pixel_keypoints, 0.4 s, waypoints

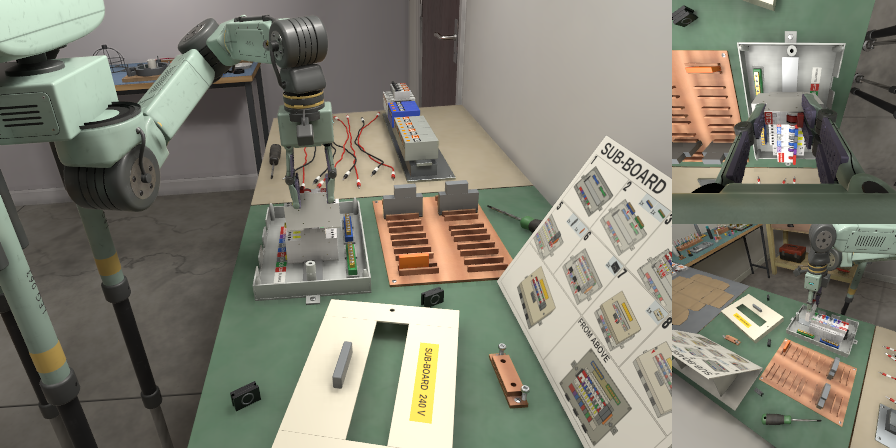R -39 -53 904, 7 88 47, -100 8 1, 44. Base. Camera 527, -6 -88 -47

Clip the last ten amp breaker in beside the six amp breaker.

R468386521489483519458485519
